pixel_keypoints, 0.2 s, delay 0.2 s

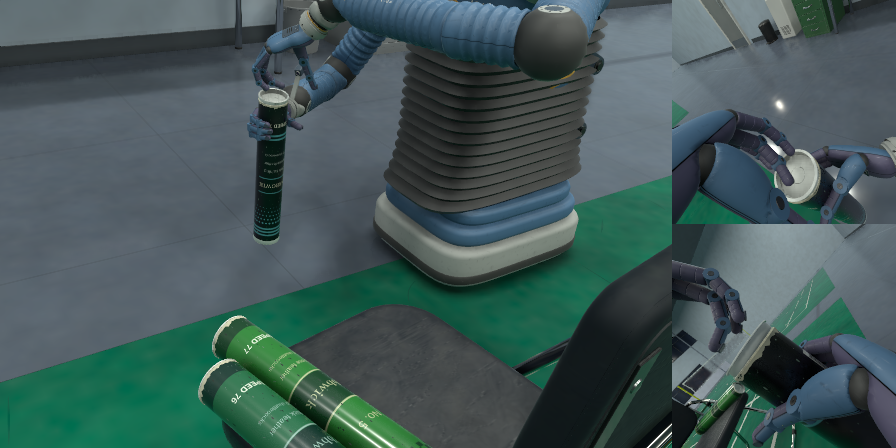R -120 -227 1529, 38 43 -82, -92 17 -34, 57, tips 9 8 145, 22 83 141, 6 77 141, -9 82 137. L -118 -319 1499, -11 72 69, 99 6 8, 74, tips 13 27 139, 23 -79 142, 5 -46 139, -10 -80 137. Camera 1080, 7 -86 -50

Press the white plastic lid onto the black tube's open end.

R432329500460350498434354502t503525501i500480497m500497499r500495500 L450218500470293501426287501t500500500i500500500m501500501r500500500
